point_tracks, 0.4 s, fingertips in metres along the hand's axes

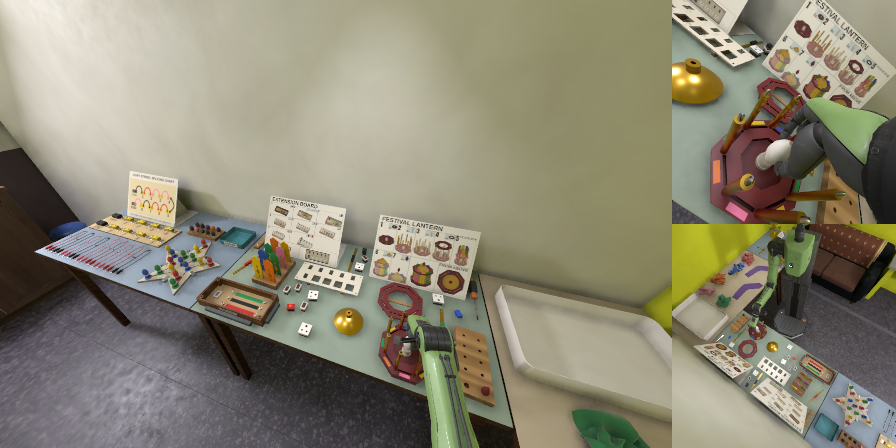R 244 381 737, 0 82 57, 22 -56 80, 21, tips 10 22 124, 19 71 125, 7 45 69, -10 42 62. Base. Camera 1609, 0 -82 -58
0: (417.0, 317.8, 0.668)
1: (409.6, 345.2, 0.720)
2: (409.0, 333.0, 0.753)
3 thumb: (0.010, 0.022, 0.124)
4 index: (0.019, 0.071, 0.125)
5 middle: (0.007, 0.045, 0.069)
6 ring: (-0.010, 0.042, 0.062)
base: (0.000, 0.000, 0.000)

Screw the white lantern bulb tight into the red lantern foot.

0: (417.1, 317.8, 0.668)
1: (409.5, 341.9, 0.729)
2: (409.2, 336.0, 0.745)
3 thumb: (0.002, 0.039, 0.123)
4 index: (0.028, 0.054, 0.123)
